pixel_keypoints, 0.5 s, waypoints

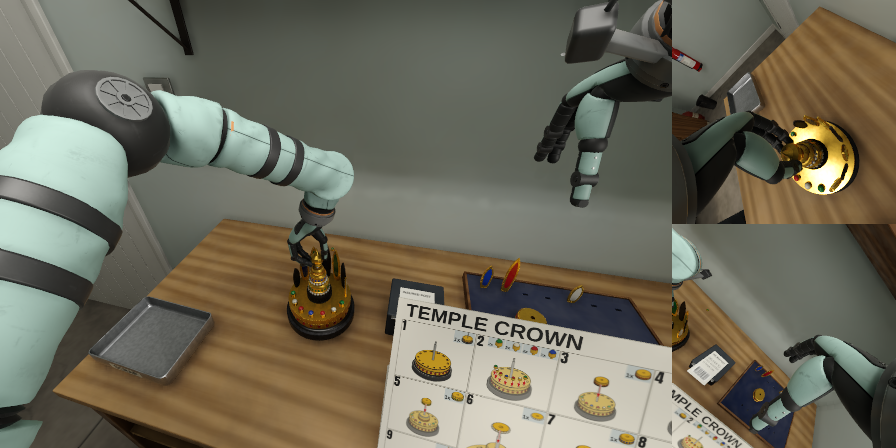R 231 -53 296, 2 81 59, 26 -57 78, 81, tips 13 -10 103, 18 89 104, 3 90 105. L -41 72 608, 36 76 54, 93 -26 -26, 20, tips 14 -24 104, 20 -57 105, 5 -55 105. Base. Head 15 31. Camera 598, -2 -81 -59

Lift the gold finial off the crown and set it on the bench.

R788212503742457502707393502 L454477493484543496474546490t502483495i498512497m500505498 B500500500
